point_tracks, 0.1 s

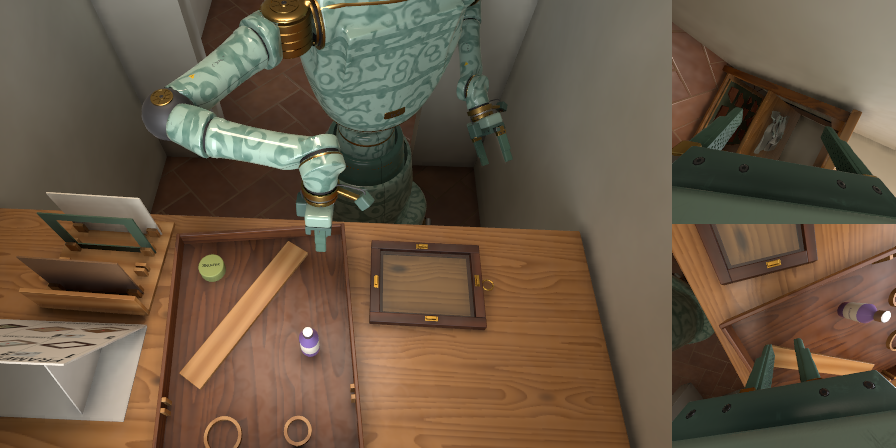R -29 30 982, 0 68 74, -8 73 -68, 29. L 452 -184 1377, 34 93 10, 23 2 -97, 110. Base. Camera 1800, -1 -51 -86
0: (319.7, 194.9, 0.894)
1: (322.0, 228.8, 0.998)
2: (319.6, 247.0, 0.965)
10: (481.5, 117.3, 1.365)
11: (507.8, 155.4, 1.314)
12: (482.4, 160.3, 1.441)
base: (0.000, 0.000, 0.000)

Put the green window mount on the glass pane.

0: (284.3, 193.8, 0.878)
1: (290.2, 224.8, 0.987)
2: (286.8, 244.0, 0.957)
10: (481.4, 117.3, 1.365)
11: (507.8, 155.3, 1.314)
12: (482.4, 160.2, 1.440)
